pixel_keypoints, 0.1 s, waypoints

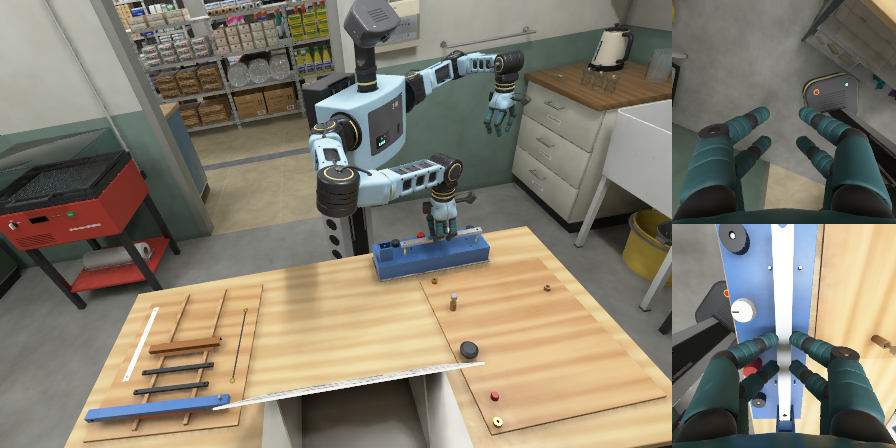R 305 33 989, 14 79 59, 11 58 -80, 10, tips 19 -13 130, 19 13 131, -19 13 131, -19 -13 131. L 580 -338 1211, 14 79 59, -80 44 -40, 29, tips 19 23 131, 19 -23 131, -19 -22 131, -19 22 131. Base. Camera 770, -14 -79 -60

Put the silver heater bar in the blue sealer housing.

R605466502601514498604520506t500518492i500470483m500470483r500530483 L666306499656361499665354499i500500500m500500500r500499500 B500500501
